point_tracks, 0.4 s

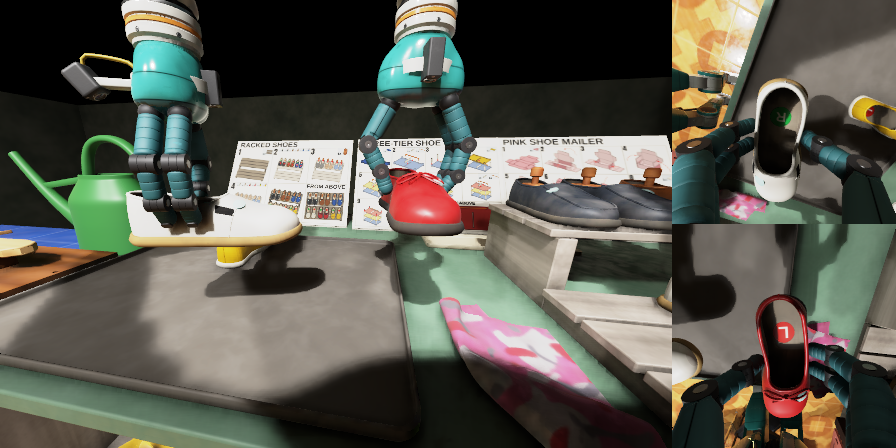R 90 -50 290, -1 97 26, 100 1 -1, 45, tips 0 -30 145, 12 32 146, -12 33 146. L -160 -22 268, 0 96 26, -22 -26 94, 46, tips 0 26 145, 12 -36 146, -12 -38 146. Base. Head 0 15. Camera 202, 0 -97 -26
0: (419.4, 70.0, 0.260)
1: (382.4, 181.7, 0.291)
2: (436.5, 182.4, 0.290)
3: (0.000, -0.030, 0.145)
4: (0.012, 0.032, 0.146)
5: (-0.012, 0.033, 0.146)
10: (172.8, 82.7, 0.237)
11: (200.7, 198.1, 0.299)
12: (179.9, 208.9, 0.237)
13: (0.000, 0.026, 0.145)
14: (0.012, -0.036, 0.146)
15: (-0.012, -0.038, 0.146)
base: (0.000, 0.000, 0.000)
head: (0.000, 0.263)

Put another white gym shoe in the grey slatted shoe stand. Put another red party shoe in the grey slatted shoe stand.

0: (536.4, 38.8, 0.254)
1: (493.9, 156.4, 0.282)
2: (533.7, 156.8, 0.286)
3: (0.000, -0.005, 0.137)
4: (0.012, 0.014, 0.142)
5: (-0.012, 0.012, 0.142)
10: (262.2, 58.0, 0.226)
11: (286.1, 184.0, 0.279)
12: (254.2, 189.1, 0.235)
13: (0.000, 0.001, 0.135)
14: (0.012, -0.016, 0.142)
15: (-0.012, -0.017, 0.142)
